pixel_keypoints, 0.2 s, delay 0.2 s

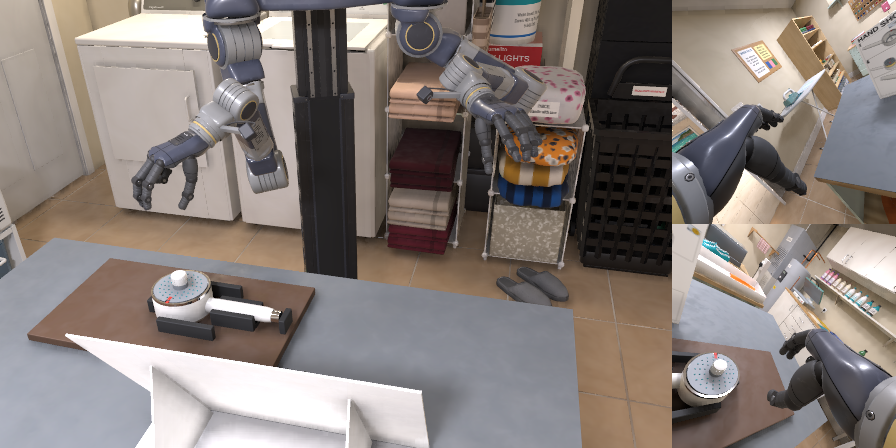R -319 -41 1138, -27 93 25, -72 -2 -70, 60, tips 15 9 124, 24 84 125, 7 84 125, -10 40 66, -22 39 59. L 311 -115 1134, 20 98 -7, -23 11 97, 96, tips 15 12 123, 21 -106 124, 4 -106 125, -13 -107 122, -28 -104 102. Base. Camera 726, -4 -87 -50

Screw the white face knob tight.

R337347549338442531310435518t500500500i500500500m500500500r500500500l500500500 L651313500 B500500500
